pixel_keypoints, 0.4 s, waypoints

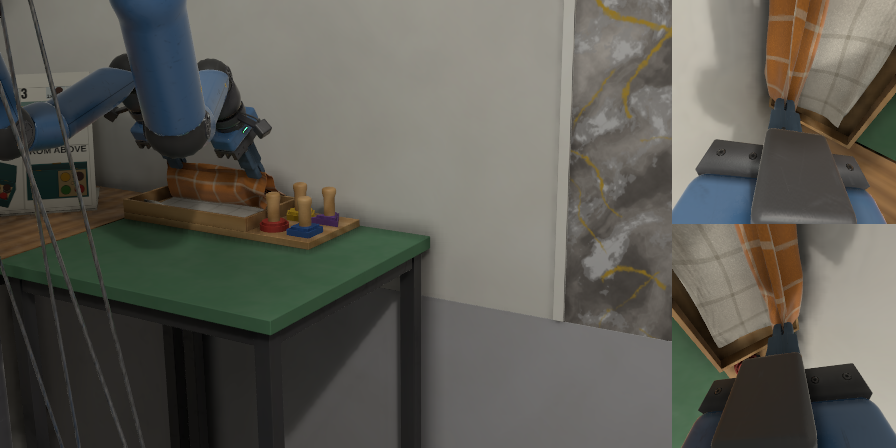R -155 -103 2061, 30 68 66, 45 -72 53, 3. L -319 -127 2164, 31 69 66, -45 71 -54, 2. Base. Camera 1360, -2 -96 -27

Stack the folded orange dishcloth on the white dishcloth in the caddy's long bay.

R379396485400470487407453488 L298383486324450489328440487 B500500500
